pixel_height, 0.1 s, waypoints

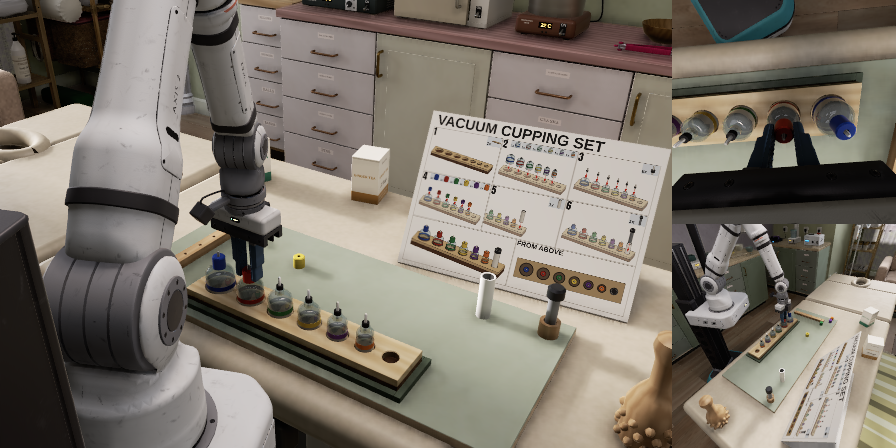R -140 595 917, 0 100 1, -83 0 55, 22. Base. Camera 698, 0 48 88, 100 -1 0

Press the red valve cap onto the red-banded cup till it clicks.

R249276089499499500478
